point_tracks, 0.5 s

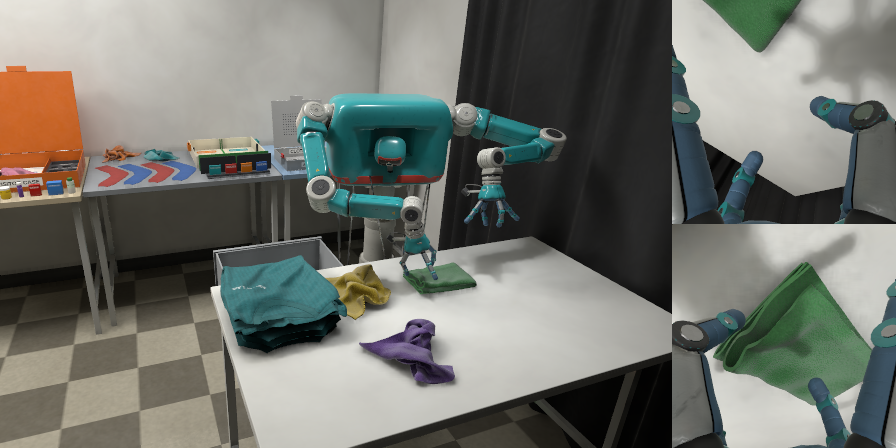R 277 142 1627, 20 87 46, 91 -33 24, 77, tips 0 -49 123, 96 0 109, 0 41 123, -96 0 108. L 520 -4 1646, 3 100 6, -27 -4 96, 60, tips 0 37 123, 95 0 110, 0 -37 123, -95 0 110. Base. Camera 1615, 3 -92 -39
0: (414.7, 234.9, 1.572)
1: (406.3, 271.4, 1.615)
2: (431.9, 261.0, 1.638)
3: (0.000, -0.049, 0.123)
4: (0.096, 0.000, 0.109)
5: (0.000, 0.041, 0.123)
6: (-0.096, 0.000, 0.108)
10: (490.7, 185.8, 1.640)
11: (484.5, 221.4, 1.685)
12: (498.3, 222.5, 1.608)
13: (0.000, 0.037, 0.123)
14: (0.095, 0.000, 0.110)
15: (0.000, -0.037, 0.123)
16: (-0.095, 0.000, 0.110)
base: (0.000, 0.000, 0.000)

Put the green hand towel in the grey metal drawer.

0: (414.0, 238.0, 1.574)
1: (407.7, 273.6, 1.619)
2: (429.2, 264.7, 1.638)
3: (0.000, -0.037, 0.123)
4: (0.096, 0.000, 0.108)
5: (0.000, 0.037, 0.123)
6: (-0.097, 0.000, 0.108)
10: (490.7, 185.8, 1.640)
11: (484.5, 221.4, 1.685)
12: (498.3, 222.4, 1.608)
14: (0.097, 0.000, 0.108)
16: (-0.097, 0.000, 0.109)
